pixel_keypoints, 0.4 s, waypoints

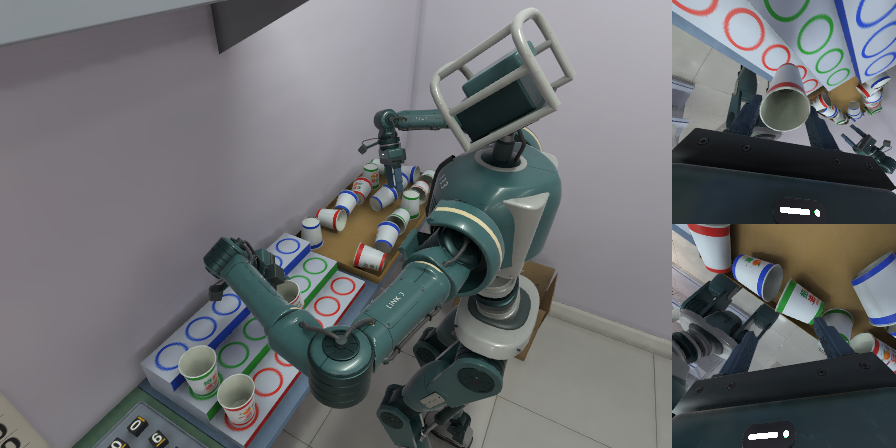R 190 -122 1309, 17 96 24, -17 -21 96, 80. L -112 153 896, 41 44 80, -13 -84 53, 60. Base. Camera 1703, -1 -80 -60

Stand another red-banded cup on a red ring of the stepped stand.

R561398519576453554567432540 L406623452423650449434689436 B500500500
